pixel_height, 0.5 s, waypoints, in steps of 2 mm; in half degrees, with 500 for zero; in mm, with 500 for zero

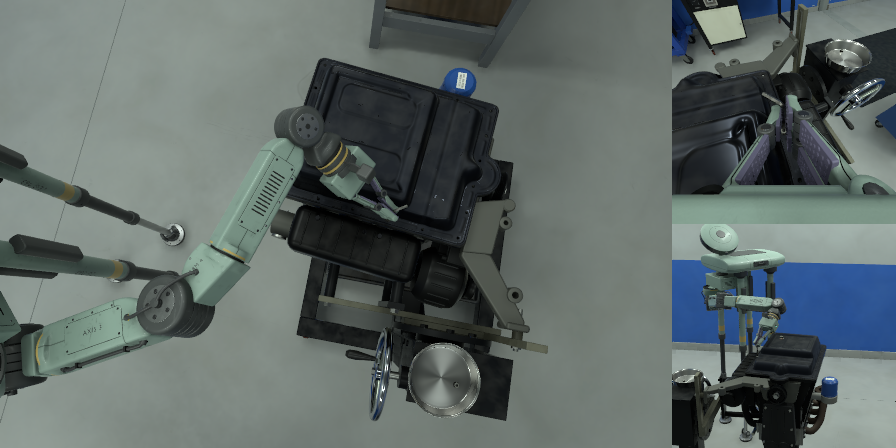R 101 866 176, 67 57 -47, -57 0 -82, 4. Camera 1885, 0 99 17, 100 0 0

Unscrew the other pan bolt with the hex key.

R387211509500444500496
